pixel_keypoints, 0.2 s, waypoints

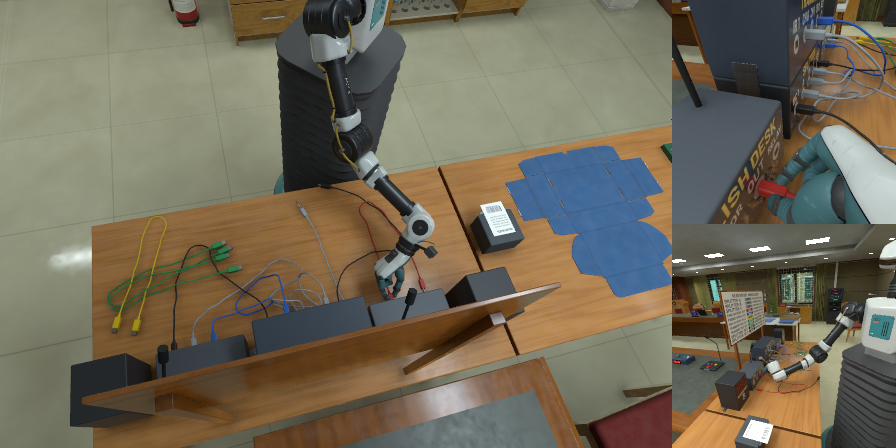R 160 205 1232, 11 89 45, -96 21 -19, 0, tips 15 37 124, 16 59 126, 7 45 63, -10 43 56, -22 42 51. Base. Camera 1231, 8 -45 -89

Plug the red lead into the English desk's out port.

R551550501557601501550604501t500499500i500499500m500500500r500500500l501499501 B500500500
